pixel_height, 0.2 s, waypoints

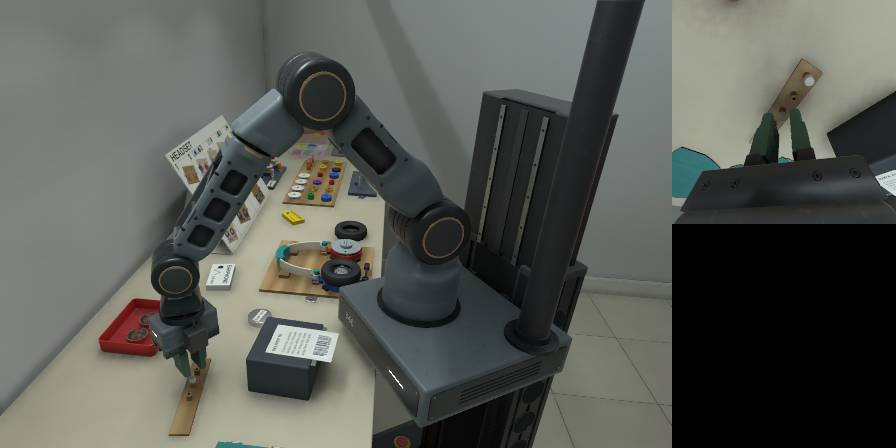R -233 574 618, 1 100 0, 73 -1 68, 18. Base. Camera 621, 1 44 90, 100 -3 0

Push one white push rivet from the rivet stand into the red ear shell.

R188366036500498500500 B500500500
